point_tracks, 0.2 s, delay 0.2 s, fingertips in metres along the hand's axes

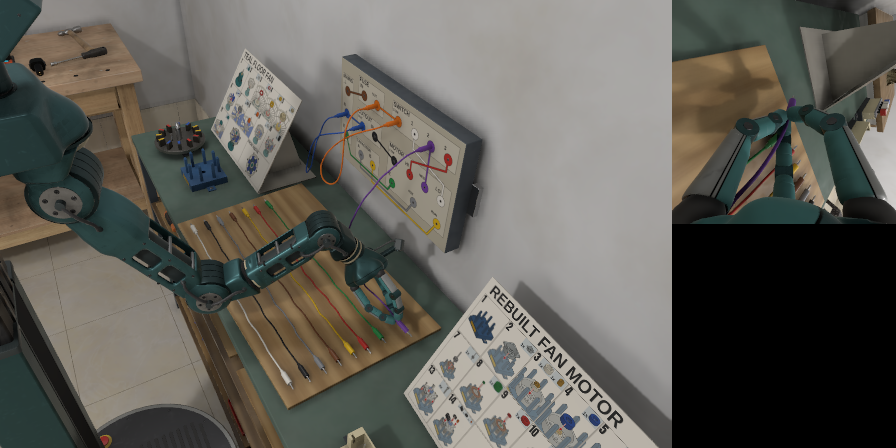R 122 193 1126, 52 85 0, -37 23 -90, 0, tips 0 -3 154, 11 6 152, -6 4 155. Base. Camera 1766, 2 -77 -63
0: (362.6, 265.8, 1.126)
1: (393.4, 311.8, 1.135)
2: (390.8, 315.5, 1.117)
3 thumb: (0.000, -0.003, 0.154)
4 index: (0.011, 0.006, 0.152)
5 middle: (-0.006, 0.004, 0.155)
base: (0.000, 0.000, 0.000)

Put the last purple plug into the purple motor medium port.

0: (363.0, 264.8, 1.123)
1: (393.0, 311.2, 1.135)
2: (390.4, 315.0, 1.117)
3 thumb: (0.000, 0.008, 0.148)
4 index: (0.002, 0.001, 0.147)
5 middle: (0.010, -0.005, 0.145)
